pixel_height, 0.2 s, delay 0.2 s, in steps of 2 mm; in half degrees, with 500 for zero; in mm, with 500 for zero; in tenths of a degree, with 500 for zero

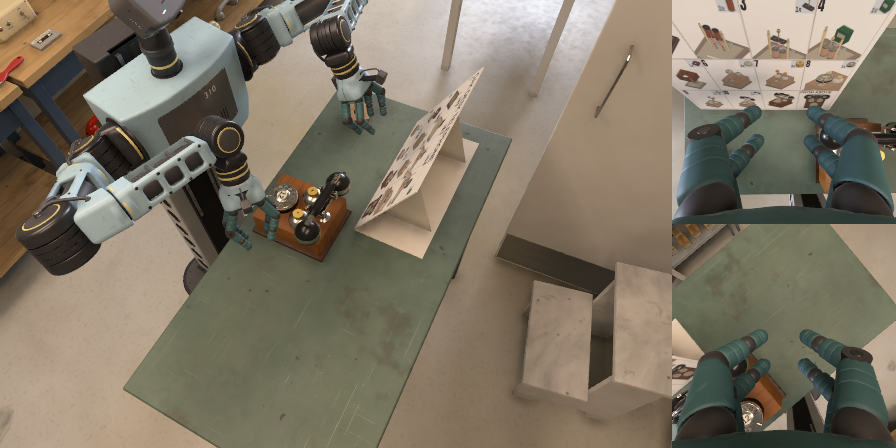R -204 838 500, 16 91 -39, -92 0 -39, 32, tips 19 -24 131, 19 24 131, -19 24 131, -19 -24 131. L 37 838 804, 37 91 -20, -47 -1 -88, 46, tips 19 31 131, 19 -31 131, -19 -31 131, -19 31 131. Base. Camera 1953, -4 85 53, 100 5 0

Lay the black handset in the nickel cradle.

done
